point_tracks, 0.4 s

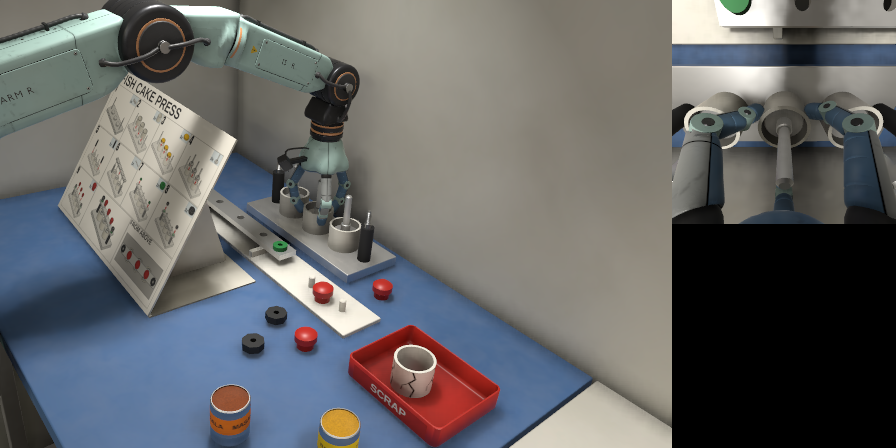R -33 -27 1188, -10 88 47, -17 -48 86, 52, tips 0 -34 146, 30 17 146, -29 16 146. Base. Camera 595, 9 -88 -47
0: (323.6, 150.6, 1.132)
1: (320.7, 217.9, 1.157)
2: (315.3, 200.8, 1.219)
3: (0.000, -0.034, 0.146)
4: (0.030, 0.017, 0.146)
5: (-0.029, 0.016, 0.146)
base: (0.000, 0.000, 0.000)

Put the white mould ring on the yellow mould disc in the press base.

0: (323.9, 148.3, 1.130)
1: (321.7, 218.3, 1.146)
2: (314.7, 196.5, 1.225)
3: (0.000, -0.045, 0.146)
4: (0.040, 0.023, 0.146)
5: (-0.039, 0.022, 0.146)
